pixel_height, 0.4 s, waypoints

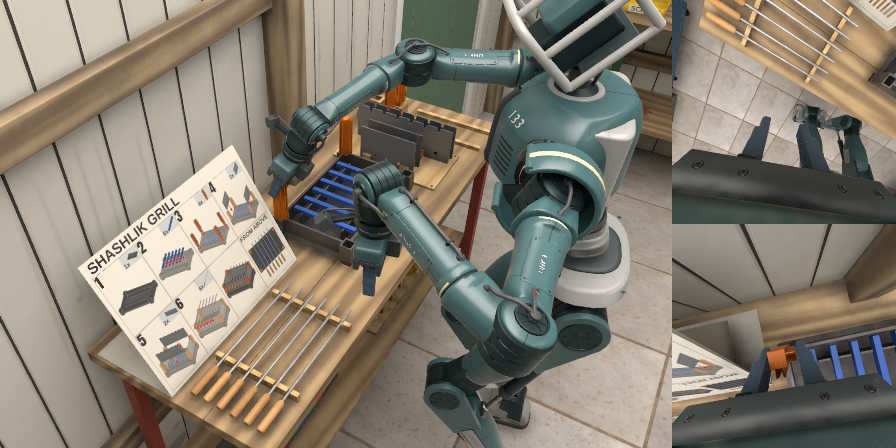R -122 901 1136, -35 92 20, 51 1 86, 34. L 67 818 775, 0 100 0, 26 0 97, 37. Base. Camera 1041, 0 67 75, 100 0 0

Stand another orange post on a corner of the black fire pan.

R278186141500500500514 L371278222
